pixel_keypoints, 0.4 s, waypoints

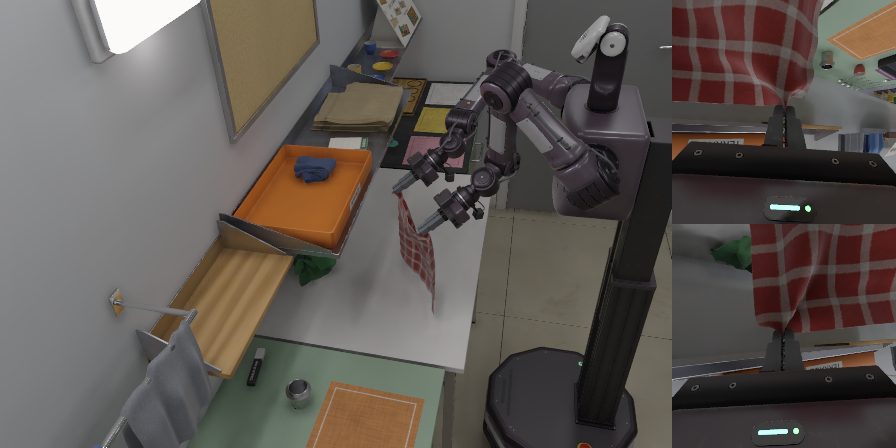R 186 -107 1801, -77 61 18, 26 56 -79, 2. L 239 15 1631, -77 61 18, 26 55 -79, 2. Base. Camera 1324, -8 -80 -59

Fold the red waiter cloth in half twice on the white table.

R582413486549445485550449489 L608473483572512487570509483 B500500500
